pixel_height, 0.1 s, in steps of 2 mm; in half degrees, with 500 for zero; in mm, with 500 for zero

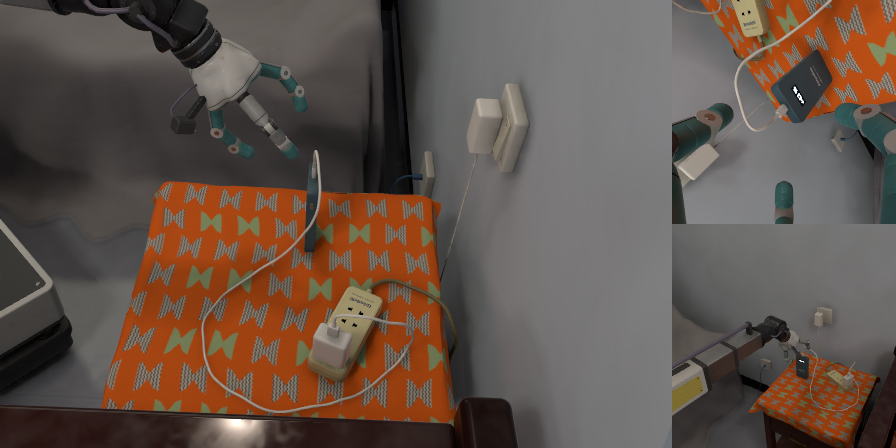R -41 617 723, 61 79 -5, -32 31 90, 95, tips 0 -55 146, 48 28 147, -48 28 147. Camera 1382, 5 74 67, 100 -6 0

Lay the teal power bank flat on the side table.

R277149368500500500501t500499500i500499500m500500500
